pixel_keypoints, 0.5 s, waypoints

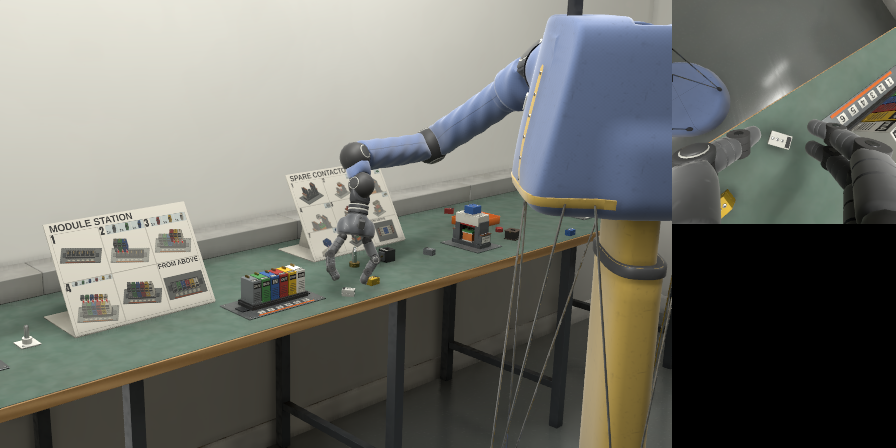R 40 146 2564, -13 98 -13, -98 -14 -11, 60, tips 0 -42 177, 15 40 178, -15 40 178. Base. Camera 853, 1 -97 -25

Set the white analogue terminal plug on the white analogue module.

R518530504523593504503590504t500512500i500488500m500488500 B500500500
